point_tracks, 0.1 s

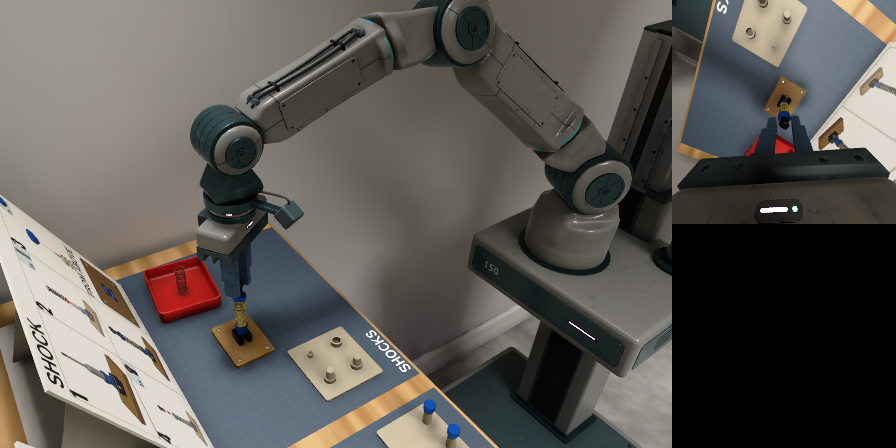R -139 83 834, -4 82 57, -36 52 -77, 21. Base. Camera 1517, 4 -82 -57
0: (231.4, 210.8, 0.766)
1: (243.6, 272.8, 0.850)
2: (229.6, 290.0, 0.818)
base: (0.000, 0.000, 0.000)

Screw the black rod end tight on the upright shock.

0: (231.4, 211.6, 0.766)
1: (237.4, 272.8, 0.851)
2: (236.1, 291.5, 0.818)
